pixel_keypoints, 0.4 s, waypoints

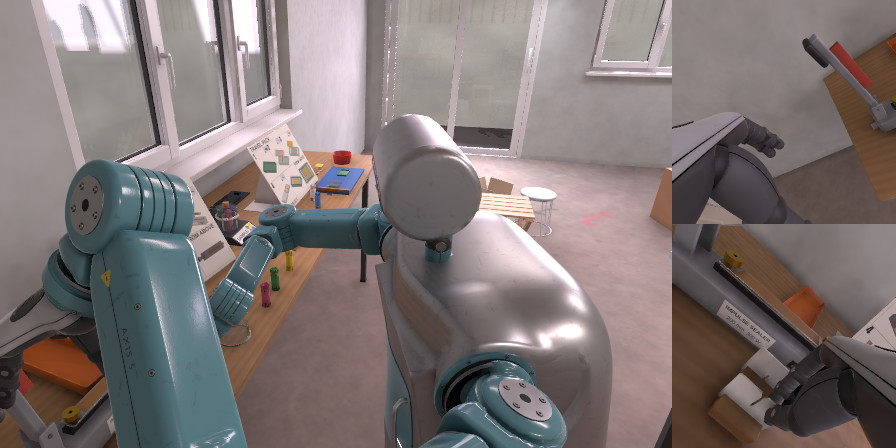R -294 308 918, 1 90 43, -93 -15 32, 0, tips 15 38 125, 21 53 126, 4 52 126. L -255 164 423, 1 90 43, 100 -5 8, 96, tips 15 12 123, 21 -106 124, 4 -106 125. Base. Camera 741, -1 -90 -43

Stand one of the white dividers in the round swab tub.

R347640491t501510495i499495497m500497497 L192599500
